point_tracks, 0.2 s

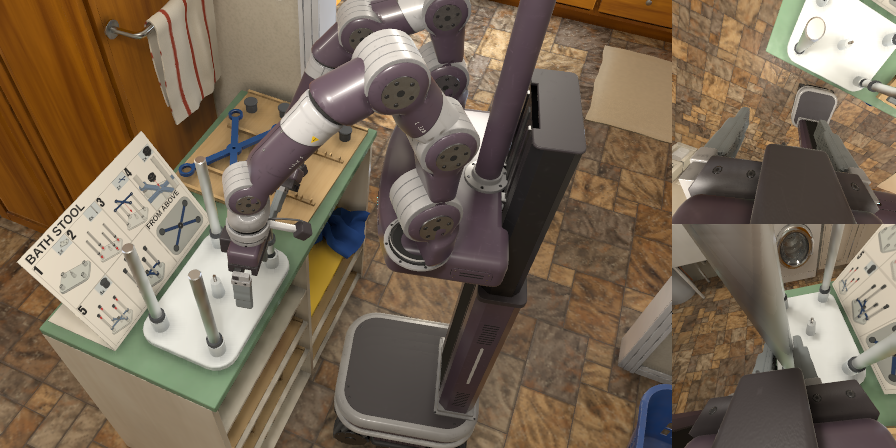R -160 -20 1348, -34 94 -4, -92 -32 24, 26. L -148 95 1064, -6 66 75, 16 -73 66, 94. Base. Camera 2051, 1 -63 -78
0: (281.9, 163.9, 1.353)
1: (272.6, 217.3, 1.342)
2: (254.2, 210.7, 1.353)
10: (247.9, 232.5, 0.974)
11: (259.2, 252.0, 1.102)
12: (242.7, 303.1, 1.026)
base: (0.000, 0.000, 0.000)

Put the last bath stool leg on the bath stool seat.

0: (282.2, 165.8, 1.363)
1: (267.8, 216.9, 1.354)
2: (259.8, 214.0, 1.359)
10: (248.0, 232.5, 0.974)
11: (259.3, 252.0, 1.102)
12: (242.8, 303.1, 1.026)
